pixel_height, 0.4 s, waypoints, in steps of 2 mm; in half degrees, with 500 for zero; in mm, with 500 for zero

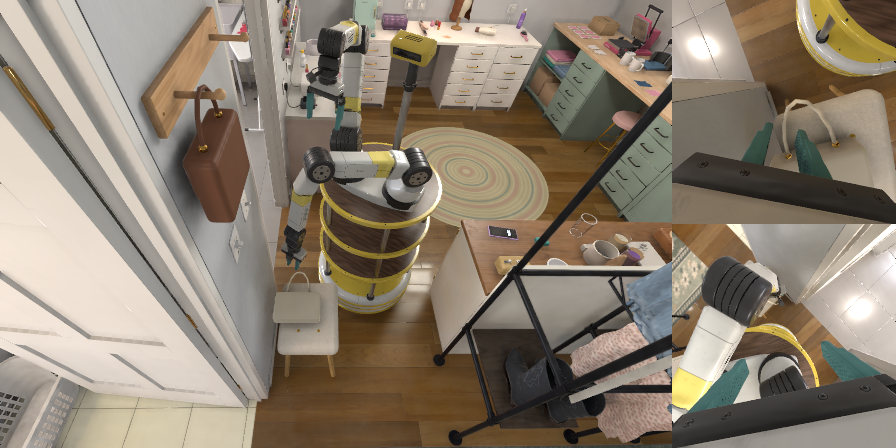R -21 670 1059, -9 99 -7, -86 -4 52, 110. L -159 1357 875, -9 100 1, 86 9 -51, 36. Camera 1935, 3 76 64, 100 -4 0

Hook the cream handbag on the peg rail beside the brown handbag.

R323119632 L293266277497508498500
